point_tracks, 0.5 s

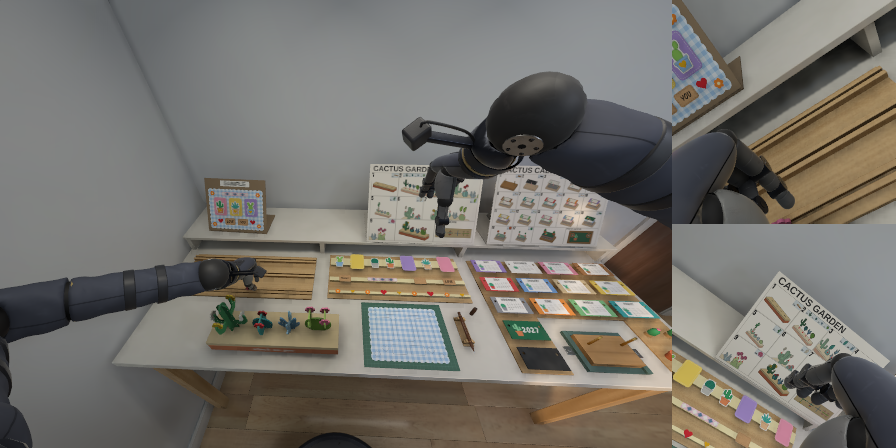R 184 -28 426, 0 75 66, 8 -66 75, 96, tips 15 -12 123, 21 106 124, 4 106 125, -13 107 122, -28 104 102. L -260 189 720, 6 74 67, 3 67 -74, 6, tips 15 -32 125, 16 -61 126, 7 -43 74, -10 -40 66, -22 -39 60. Base. Head 5 41. Camera 728, 0 -75 -66
0: (453.4, 147.0, 0.347)
1: (439.7, 229.1, 0.383)
2: (424.7, 191.7, 0.470)
3: (0.015, -0.012, 0.123)
4: (0.021, 0.106, 0.124)
5: (0.004, 0.106, 0.125)
6: (-0.013, 0.107, 0.122)
7: (-0.028, 0.104, 0.102)
10: (241.3, 258.1, 0.640)
11: (253.2, 285.3, 0.711)
12: (255.1, 278.4, 0.730)
13: (0.015, -0.032, 0.125)
14: (0.016, -0.061, 0.126)
15: (0.007, -0.043, 0.074)
16: (-0.010, -0.040, 0.066)
17: (-0.022, -0.039, 0.060)
base: (0.000, 0.000, 0.000)
head: (0.080, 0.719)

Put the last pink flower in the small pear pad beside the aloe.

0: (453.4, 147.1, 0.348)
1: (439.7, 229.2, 0.383)
2: (424.7, 191.7, 0.470)
10: (230.8, 258.7, 0.701)
11: (241.2, 284.3, 0.770)
12: (243.4, 277.9, 0.790)
17: (-0.021, -0.039, 0.060)
head: (0.082, 0.721)
